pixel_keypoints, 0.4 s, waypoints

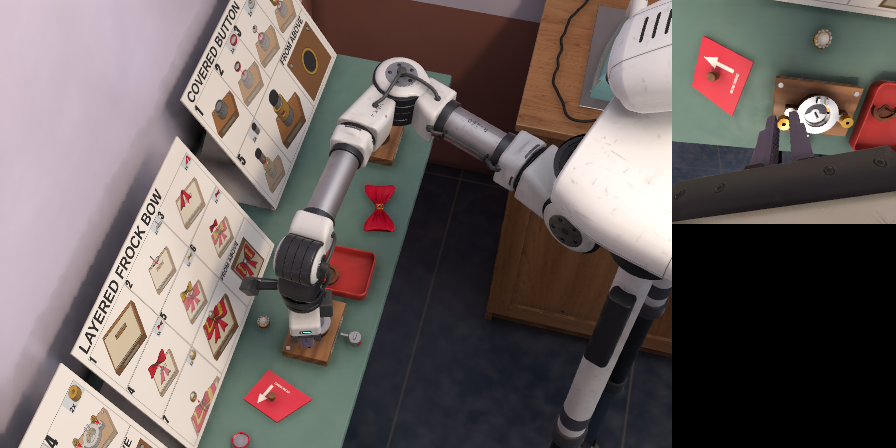R -48 183 1698, 2 58 81, -7 -81 58, 14. Base. Camera 1550, -2 -59 -81

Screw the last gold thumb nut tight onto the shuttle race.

R466601504475662507467651501
